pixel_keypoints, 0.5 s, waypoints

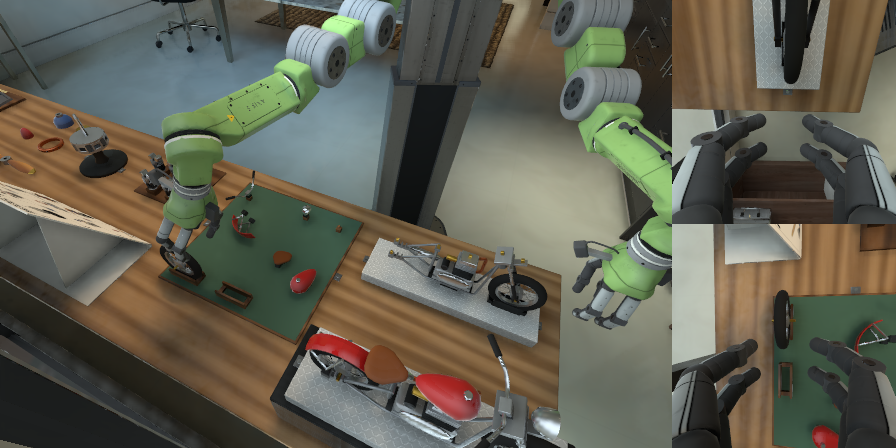R -296 32 686, -32 62 71, 39 -60 70, 56, tips 18 -36 147, 18 36 147, -18 36 147, -18 -36 147. L 473 147 625, -2 66 75, 43 -67 60, 39, tips 19 27 147, 18 -28 146, -18 -27 147, -18 27 146. Base. Camera 689, 2 -66 -75

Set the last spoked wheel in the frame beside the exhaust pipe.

R338469526325542525350510518t500500500i500500500m500500500r500500500 L795561500t500500500i500500500m500500500r500500500 B500500500
